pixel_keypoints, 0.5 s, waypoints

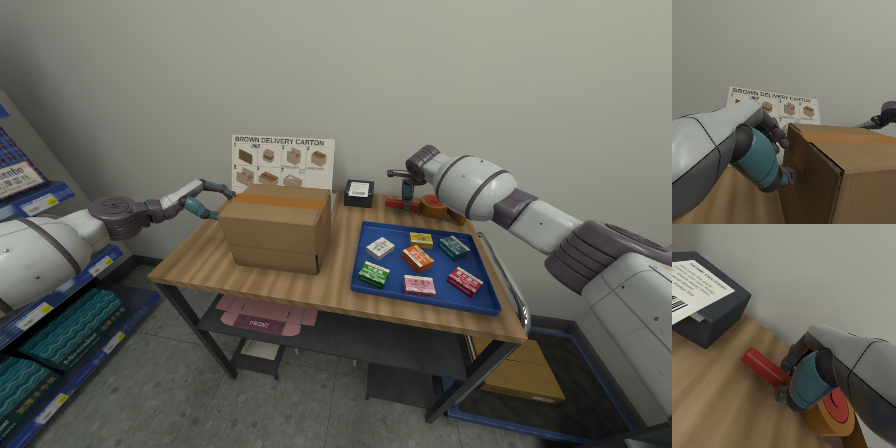R 291 -83 919, 8 80 60, 20 -60 78, 16, tips 22 39 153, 29 77 154, 6 74 153. L -326 -50 689, 76 33 56, -7 90 -44, 37, tips 21 -30 154, 30 -87 155, 6 -87 154. Base. Camera 535, 0 -79 -61

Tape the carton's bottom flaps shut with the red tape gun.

R573428503569470508569466496t504528490i500486495m500491497 L350450501391488498397460504t500500500 B500500500
